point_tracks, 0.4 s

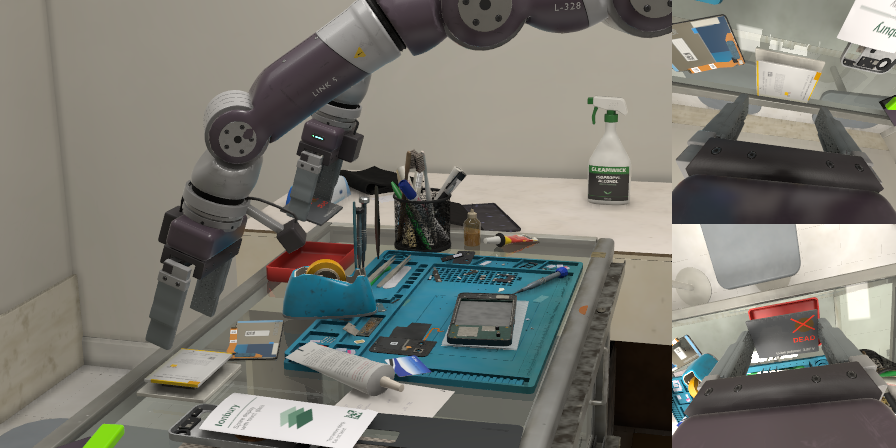R -35 -32 1584, -25 90 35, 33 -26 91, 90. L -165 102 1213, -29 89 35, -33 26 -91, 94. Base. Camera 486, -3 -96 -26
0: (331.1, 121.2, 1.542)
1: (296.1, 210.3, 1.534)
2: (322.9, 191.4, 1.634)
10: (209.9, 217.9, 1.171)
11: (157.8, 335.0, 1.161)
12: (205.4, 300.1, 1.265)
base: (0.000, 0.000, 0.000)

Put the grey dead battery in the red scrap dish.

0: (332.5, 138.8, 1.549)
1: (298.2, 226.4, 1.545)
2: (322.7, 208.4, 1.637)
10: (209.6, 233.9, 1.176)
11: (157.8, 350.6, 1.166)
12: (205.1, 314.5, 1.270)
